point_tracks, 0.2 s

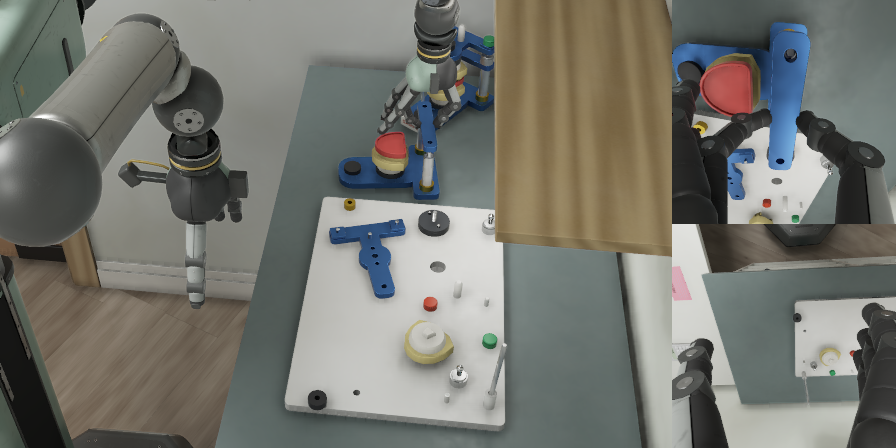R -161 34 1178, 0 72 70, 9 -69 72, 126, tips 0 -75 145, 23 74 147, 0 74 147, -23 74 147. L 172 -194 1760, 0 72 69, 100 -1 2, 20, tips 0 20 144, 23 -78 145, 0 -18 146, -23 -86 142. Base. Camera 1223, 0 -72 -70
0: (197.5, 178.2, 1.095)
1: (196.0, 293.1, 1.126)
2: (217.6, 210.3, 1.231)
3: (0.000, -0.075, 0.145)
4: (0.023, 0.074, 0.147)
5: (0.000, 0.074, 0.147)
6: (-0.023, 0.074, 0.147)
10: (431.1, 66.4, 1.676)
11: (436.9, 119.7, 1.760)
12: (415.8, 119.9, 1.759)
13: (0.000, 0.020, 0.144)
14: (0.023, -0.078, 0.145)
15: (0.000, -0.018, 0.146)
16: (-0.023, -0.086, 0.142)
base: (0.000, 0.000, 0.000)

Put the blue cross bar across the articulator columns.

0: (197.5, 178.3, 1.095)
1: (196.0, 293.1, 1.126)
2: (217.6, 210.2, 1.231)
10: (431.3, 66.9, 1.677)
11: (433.2, 120.1, 1.760)
12: (420.0, 120.3, 1.760)
13: (0.000, 0.002, 0.137)
14: (0.023, -0.077, 0.146)
15: (0.000, 0.010, 0.133)
16: (-0.023, -0.089, 0.140)
